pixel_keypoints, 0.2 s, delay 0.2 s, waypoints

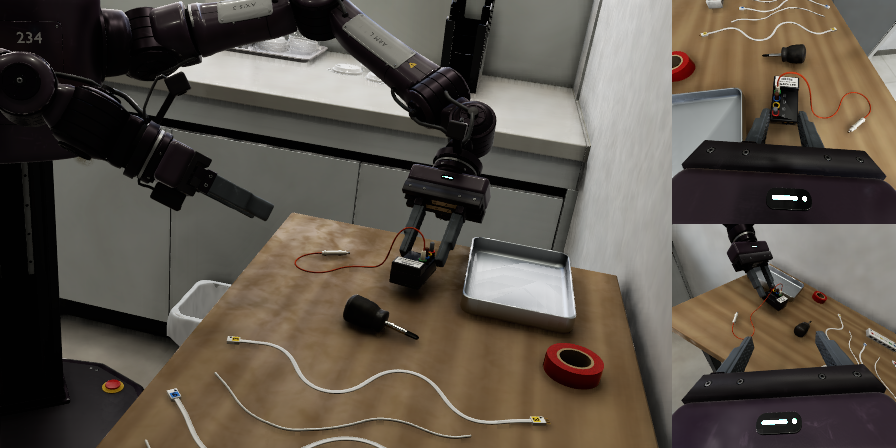R -98 -19 876, 86 45 25, 26 4 -96, 90. L 118 37 986, -38 84 -40, -90 -22 38, 39. Camera 454, 10 -91 -40

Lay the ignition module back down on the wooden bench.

R325403499411473499425476499 L615438510573540505608553513
